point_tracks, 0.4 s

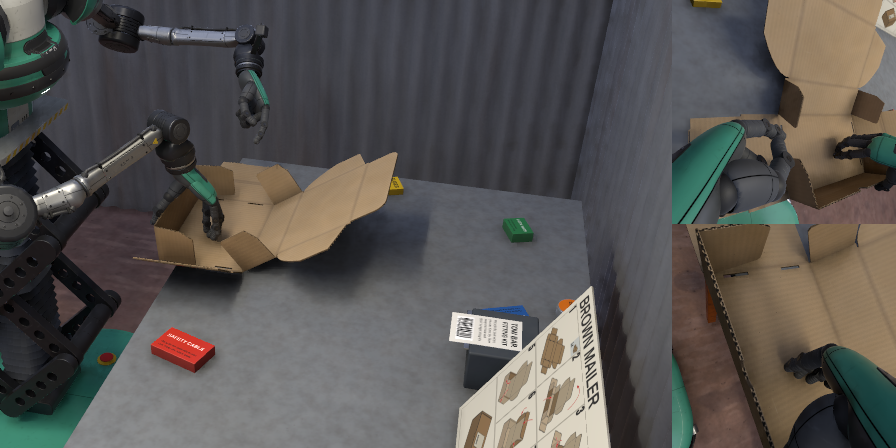R -300 1 1695, -40 86 33, 81 16 56, 96, tips 16 -9 122, 21 105 125, 4 106 126, -13 107 122, -28 103 103. L -221 -217 1864, -56 68 -47, -74 -66 -7, 0, tips 33 -78 94, 29 -110 121, 6 -40 64, -10 -38 59, -22 -38 54. Base. Camera 1727, 4 -85 -53
0: (202.5, 169.7, 1.655)
1: (153.8, 218.8, 1.662)
2: (207.9, 228.1, 1.727)
3: (0.016, -0.009, 0.122)
4: (0.021, 0.105, 0.125)
5: (0.004, 0.106, 0.126)
6: (-0.013, 0.107, 0.122)
7: (-0.028, 0.103, 0.103)
10: (265.9, 88.4, 1.920)
11: (228.9, 119.2, 1.863)
12: (235.9, 125.4, 1.865)
13: (0.033, -0.078, 0.094)
14: (0.029, -0.110, 0.121)
15: (0.006, -0.040, 0.064)
16: (-0.010, -0.038, 0.059)
17: (-0.022, -0.038, 0.054)
base: (0.000, 0.000, 0.000)

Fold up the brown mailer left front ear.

0: (203.3, 174.3, 1.659)
1: (152.9, 221.9, 1.664)
2: (206.1, 232.7, 1.731)
3: (0.014, -0.008, 0.123)
4: (0.021, 0.106, 0.125)
5: (0.004, 0.112, 0.125)
7: (-0.028, 0.104, 0.103)
10: (268.9, 85.1, 1.920)
11: (234.5, 114.9, 1.855)
12: (241.6, 121.2, 1.857)
13: (0.032, -0.078, 0.095)
